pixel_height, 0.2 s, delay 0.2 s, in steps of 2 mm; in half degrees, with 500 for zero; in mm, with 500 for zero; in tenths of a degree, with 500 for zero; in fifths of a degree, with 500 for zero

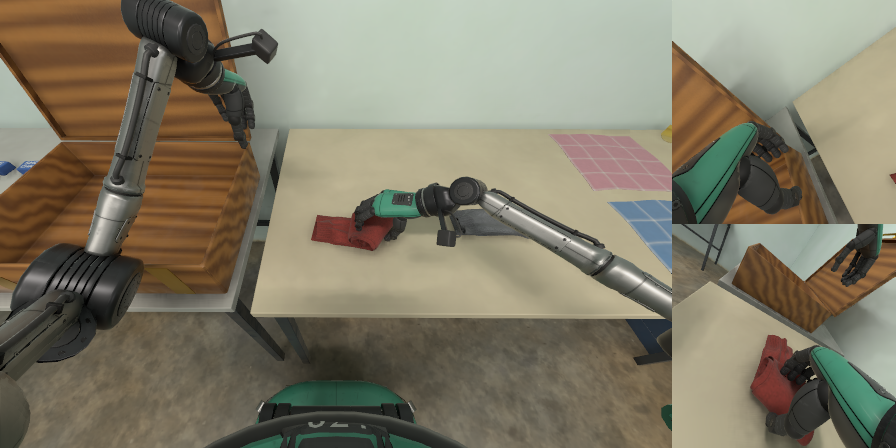R 91 479 347, -23 97 7, -92 -24 32, 56, tips 15 11 124, 21 83 125, 4 82 125, -12 82 122, -27 83 111. L -181 280 450, -1 100 0, 6 0 -100, 51, tips 15 -14 124, 21 -79 125, 4 -80 125, -12 -80 121, -27 -82 109. Base. Head 0 45. Camera 1285, 0 79 61, 100 0 0

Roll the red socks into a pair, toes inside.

R371230403499500499493t501502500i500497501m500497500r500494500l500495499 L245131503t500500500i500500500m500499500r500500500l500500500 B500500500
